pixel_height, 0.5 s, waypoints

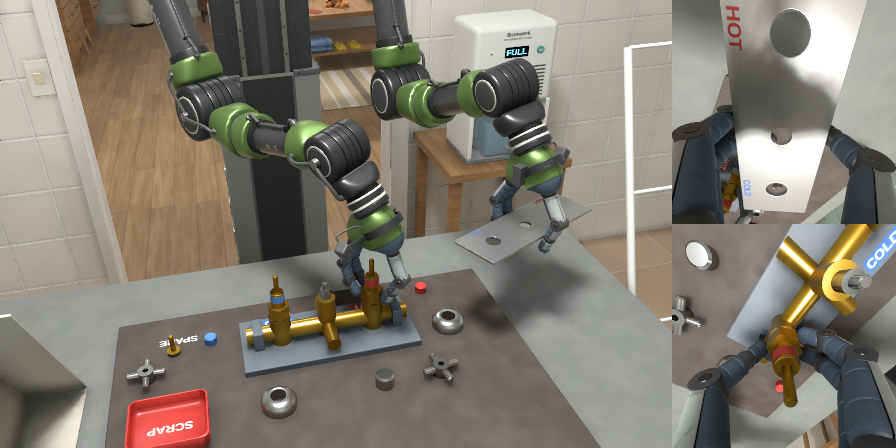R 34 600 797, -4 100 4, -81 -6 58, 30, tips 0 -25 146, 12 22 147, -12 21 146. L 282 540 851, 0 100 1, 59 1 -81, 56, tips 0 38 145, 12 -35 146, -12 -35 146. Base. Camera 693, -2 51 86, 100 4 0

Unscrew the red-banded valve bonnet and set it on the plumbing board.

R371288092499421500480t500513496i500490497m500491497 L524232153500500500485t500492499i500505499m500504500 B500500500
